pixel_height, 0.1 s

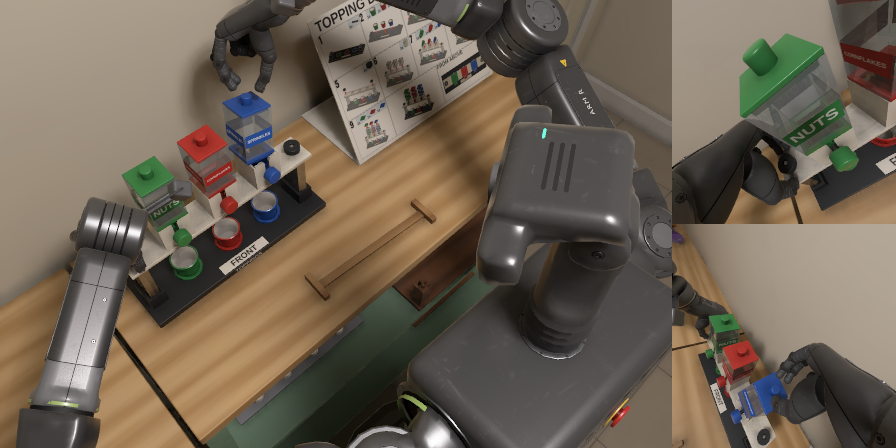R -138 581 655, -6 98 -20, -97 -1 24, 25, tips 15 27 124, 24 66 125, 6 67 125, -10 40 65, -21 39 59. L -327 756 462, 1 100 0, 67 0 -75, 42, tips 15 -18 124, 24 -76 126, 6 -75 125, -10 -40 66, -21 -39 60. Base. Camera 905, -1 83 56, 100 1 0

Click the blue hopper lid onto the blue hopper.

R245081324500500500502t500499500i500502500m500501501r500501501l500500500 L129253149500500500499t500500500m500500500r500500500l500500500 B500500500
